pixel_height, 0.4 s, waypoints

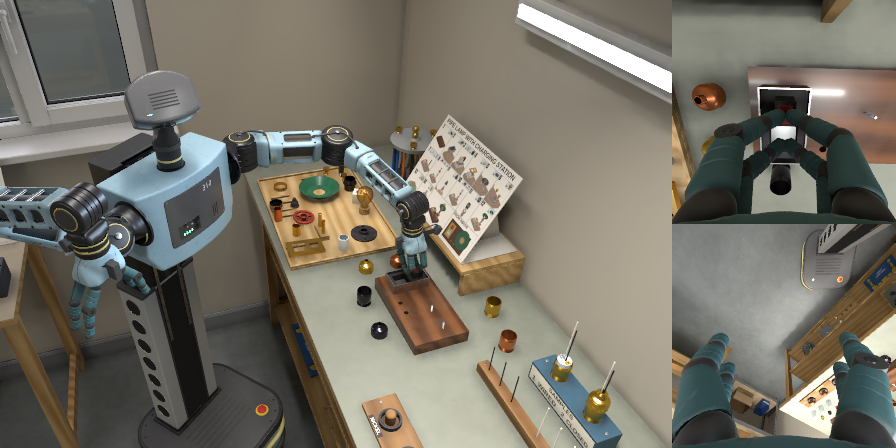R -418 751 759, 0 100 0, 52 0 86, 112, tips 19 -66 131, 19 66 131, -19 66 131, -19 -66 131. L 223 1077 1246, 8 100 3, 34 0 -94, 0, tips 19 9 130, 19 -7 129, -19 -4 130, -19 7 130. Base. Camera 1175, 0 59 80, 100 0 0

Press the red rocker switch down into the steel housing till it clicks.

R111304424500500500500 L410267093500500502500t500493497i500511495m500513494r500487494 B500500500
